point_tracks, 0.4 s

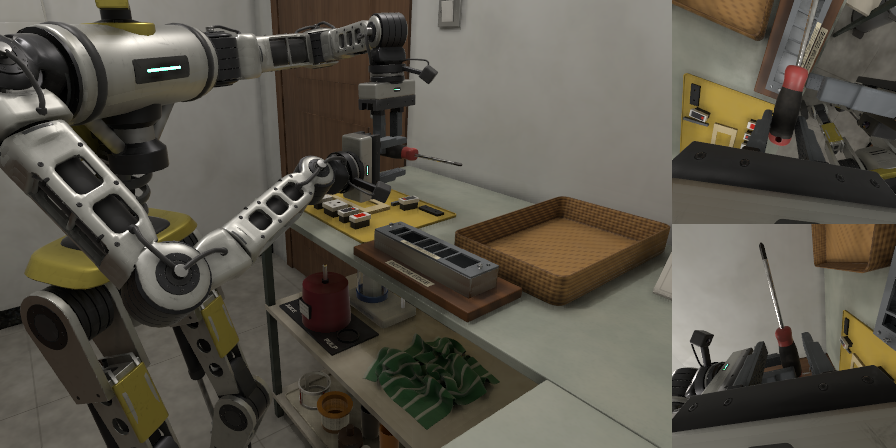R 115 -124 884, 74 -27 62, 2 93 38, 49. L 102 -154 940, 4 94 33, -74 26 -62, 33. Base. Camera 1246, -2 -93 -37
0: (350.3, 168.5, 0.810)
1: (397.7, 137.0, 0.871)
2: (396.7, 173.6, 0.897)
10: (386.4, 80.9, 0.900)
11: (377.8, 146.6, 0.924)
12: (395.8, 142.4, 0.957)
base: (0.000, 0.000, 0.000)

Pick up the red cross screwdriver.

0: (363.9, 165.0, 0.829)
1: (409.0, 134.5, 0.891)
2: (407.7, 170.4, 0.917)
10: (386.3, 80.7, 0.900)
11: (379.5, 146.0, 0.927)
12: (394.1, 142.7, 0.953)
